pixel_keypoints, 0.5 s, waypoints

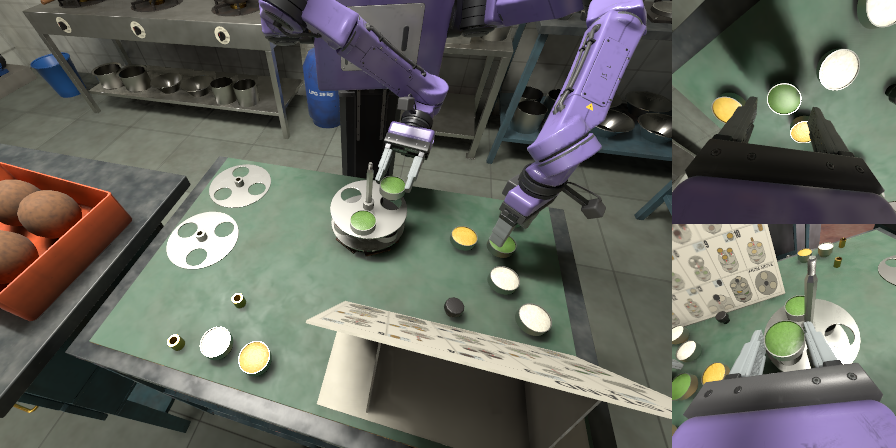R 125 -91 671, -36 93 -9, -90 -32 31, 54. L 363 12 649, 5 63 77, -83 46 -32, 72. Camera 613, -5 -63 -78

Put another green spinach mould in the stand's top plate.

R573381541569459545542446539 L688467549651538545679508542
